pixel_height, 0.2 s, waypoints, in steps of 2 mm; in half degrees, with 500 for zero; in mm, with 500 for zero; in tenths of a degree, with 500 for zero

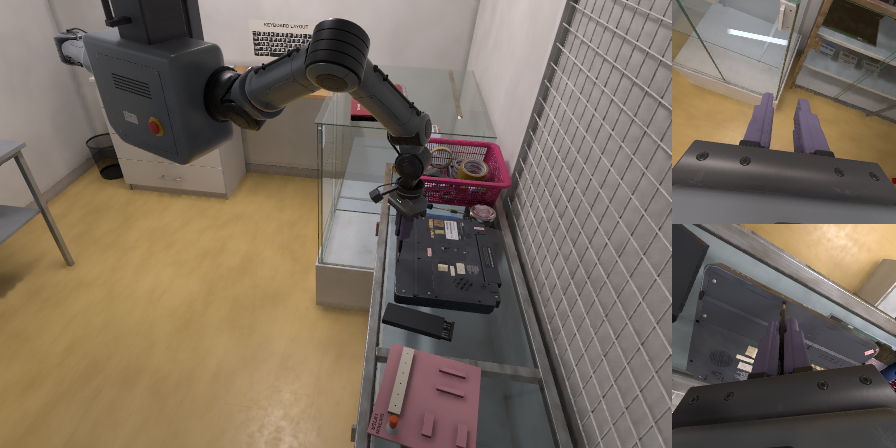R 187 676 859, 0 100 0, -49 0 87, 9. L -384 593 1592, 74 67 3, 5 0 -100, 26. Base. Camera 1758, 1 60 80, 100 -2 0

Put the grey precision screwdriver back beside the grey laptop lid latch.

R402231541500446500492 L232095582 B500500500
